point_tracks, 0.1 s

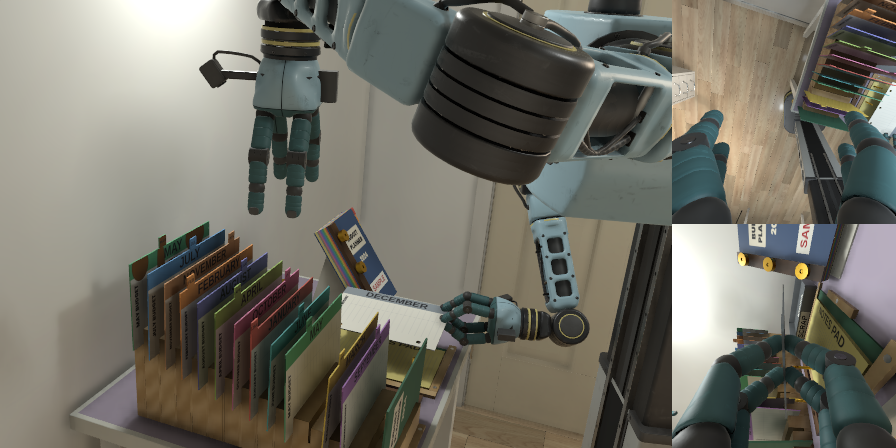R 211 176 1267, -99 -8 14, -1 90 43, 0, tips 19 -6 130, 19 5 131, -19 6 131, -19 -5 130. L -53 -42 713, -6 94 33, 11 -33 94, 112, tips 19 66 131, 19 -66 131, -19 -66 131, -19 66 131. Base. Camera 663, 6 -94 -33
0: (510.7, 321.9, 1.250)
1: (446.4, 311.4, 1.263)
2: (445.5, 320.2, 1.272)
3: (0.019, -0.006, 0.130)
4: (0.019, 0.005, 0.131)
5: (-0.019, 0.006, 0.131)
6: (-0.019, -0.005, 0.130)
10: (289.1, 69.4, 0.673)
11: (295.4, 168.5, 0.775)
12: (273.5, 202.1, 0.651)
13: (0.019, 0.066, 0.131)
14: (0.019, -0.066, 0.131)
15: (-0.019, -0.066, 0.131)
16: (-0.019, 0.066, 0.131)
base: (0.000, 0.000, 0.000)

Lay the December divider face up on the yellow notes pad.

0: (510.1, 323.5, 1.248)
1: (445.7, 313.0, 1.260)
2: (444.8, 321.9, 1.269)
3: (0.019, 0.015, 0.117)
4: (0.019, -0.026, 0.107)
5: (-0.019, -0.027, 0.106)
6: (-0.019, 0.025, 0.108)
10: (289.3, 69.4, 0.673)
11: (295.5, 168.4, 0.775)
12: (273.6, 202.0, 0.651)
